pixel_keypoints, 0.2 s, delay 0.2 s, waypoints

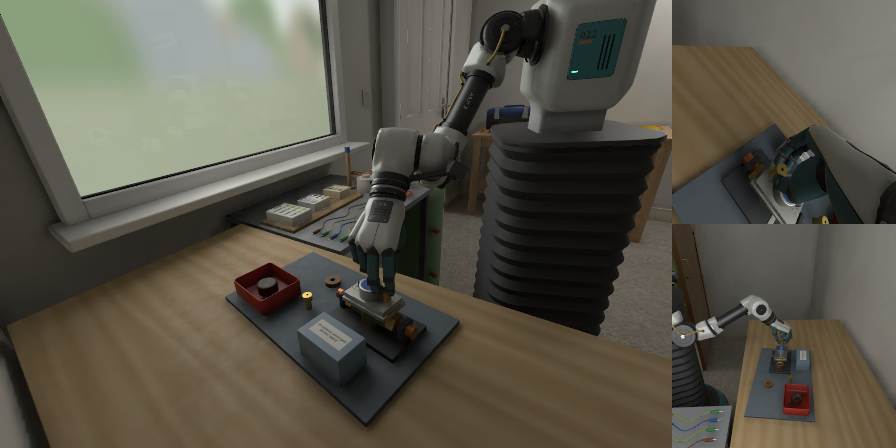R 85 97 507, 9 91 40, -44 39 -81, 9, tips 15 35 124, 24 59 125, 6 59 125, -10 40 59, -21 40 53. Base. Camera 412, -8 -91 -40

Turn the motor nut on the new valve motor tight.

R550487496557586478546589518t502518493i498491497m500491496r499502497l500501498 B500501500
